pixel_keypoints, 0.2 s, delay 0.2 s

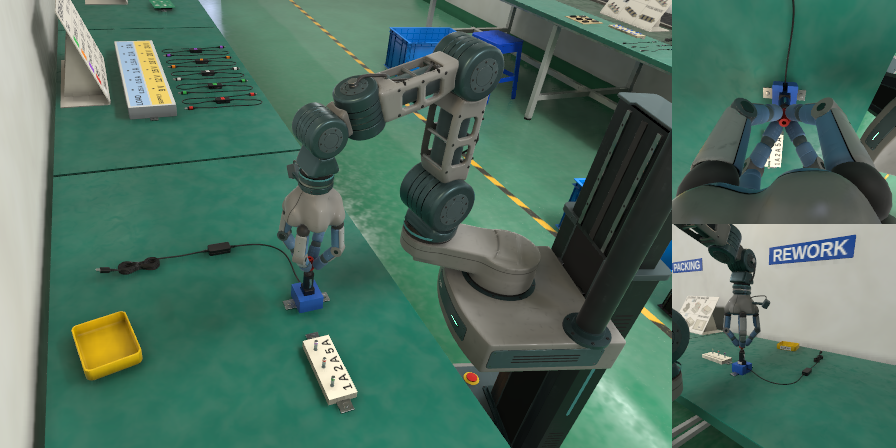R -49 64 986, -9 81 59, 94 26 -21, 13, tips 0 -16 157, 16 0 157, 0 16 158, -16 0 157. Base. Camera 1543, 9 -81 -58

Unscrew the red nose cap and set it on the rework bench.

R481455487472535487482539490t500508497i489500494m500486493r510500495 B500500500
